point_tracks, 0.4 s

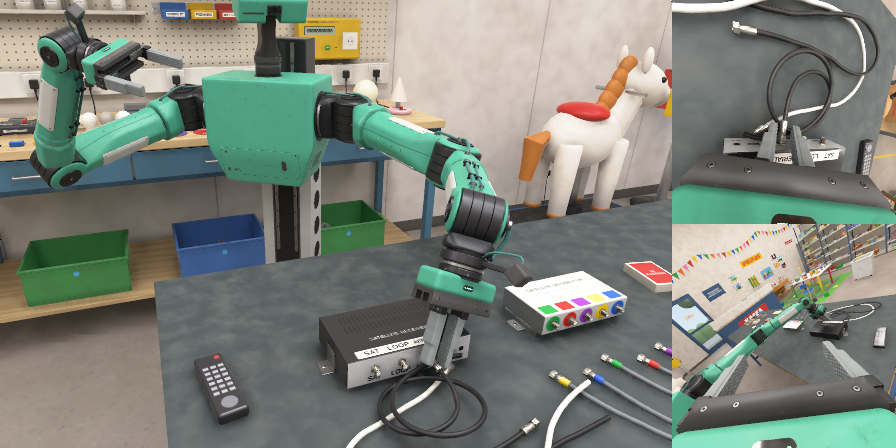R -332 -277 921, 94 30 -18, -34 63 -70, 110. L 143 189 704, -28 96 -2, -85 -26 -47, 20. Camera 492, 1 -92 -40
0: (102.4, 59.0, 0.943)
1: (176.6, 60.5, 0.966)
2: (135.2, 90.0, 0.876)
10: (458.3, 274.7, 0.706)
11: (424.6, 353.9, 0.694)
12: (445.7, 357.5, 0.713)

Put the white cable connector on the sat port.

0: (102.4, 59.0, 0.943)
1: (176.7, 60.4, 0.966)
2: (135.3, 89.9, 0.876)
10: (460.9, 266.6, 0.706)
11: (427.2, 345.5, 0.696)
12: (447.7, 349.5, 0.712)
